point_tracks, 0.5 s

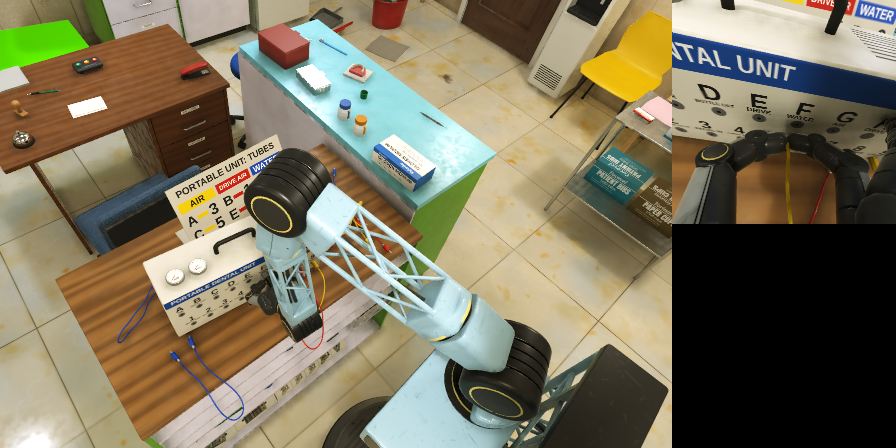R -221 175 1318, -49 -24 84, 80 -52 31, 0, tips 0 -8 158, 30 124 156, 0 12 162, -30 95 176. Base. Camera 1303, 9 -59 -80
0: (276.9, 295.9, 1.217)
1: (259.2, 282.6, 1.315)
2: (264.8, 278.9, 1.321)
3: (0.000, -0.008, 0.158)
4: (0.030, 0.124, 0.156)
5: (0.000, 0.012, 0.162)
6: (-0.030, 0.095, 0.176)
base: (0.000, 0.000, 0.000)

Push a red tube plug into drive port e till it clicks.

0: (279.0, 296.8, 1.216)
1: (260.1, 285.0, 1.313)
2: (265.5, 281.1, 1.320)
3: (0.000, 0.007, 0.147)
4: (0.030, 0.115, 0.163)
5: (0.000, -0.018, 0.142)
